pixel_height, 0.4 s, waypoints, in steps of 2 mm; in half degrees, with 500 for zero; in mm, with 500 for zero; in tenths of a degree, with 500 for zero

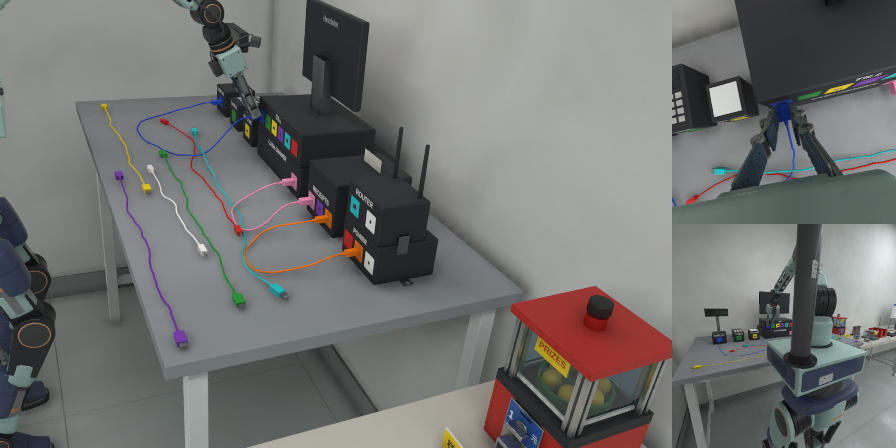R -180 551 1710, 39 90 19, 43 1 -90, 21. Base. Camera 1547, 4 46 89, 100 -8 0

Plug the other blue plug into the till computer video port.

R253108498501500499479 B500500500
